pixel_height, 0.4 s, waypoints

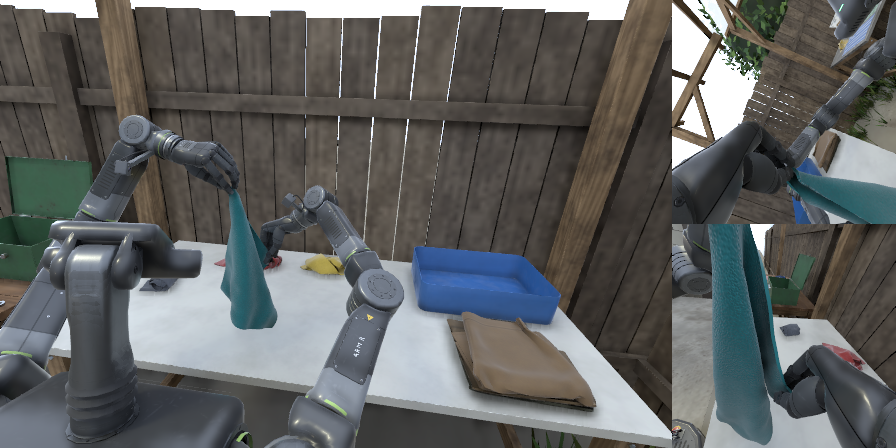R -182 389 759, -31 89 -33, -80 -6 59, 0, tips 15 37 124, 21 49 125, 4 49 126, -13 47 122, -28 49 109. L -238 177 688, 63 75 20, -71 46 53, 0, tips 13 -39 124, 23 -49 125, 4 -50 126, -12 -47 121, -27 -49 110. Base. Camera 641, 1 35 94, 100 -4 0

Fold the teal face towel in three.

R276248267519515494500t505536481i498480490m501489494r500500500l500501500 L227184463508487506501t505473488i496518491m501510496r500500500l500500500 B500500500
